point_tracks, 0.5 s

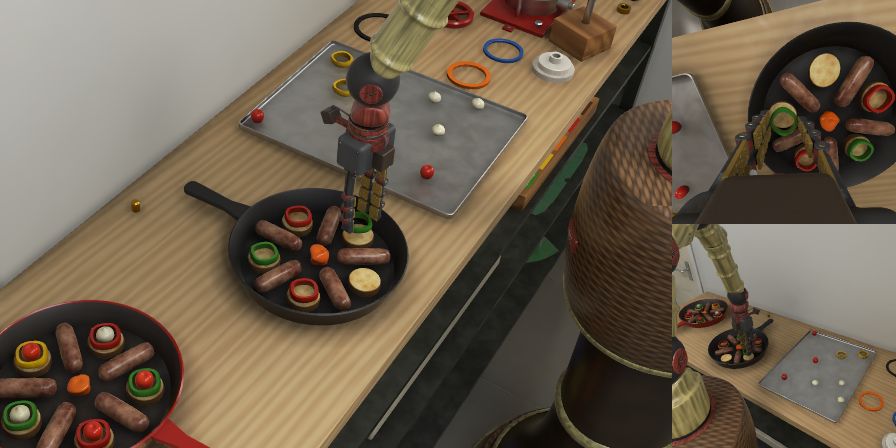R 39 -18 1712, -6 73 68, -65 49 -58, 45. Base. Camera 1226, 7 -73 -68
0: (363.7, 158.2, 1.630)
1: (370.0, 203.3, 1.731)
2: (345.8, 221.7, 1.693)
base: (0.000, 0.000, 0.000)

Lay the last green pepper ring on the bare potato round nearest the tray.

0: (363.9, 164.2, 1.638)
1: (369.5, 209.1, 1.738)
2: (346.7, 226.8, 1.702)
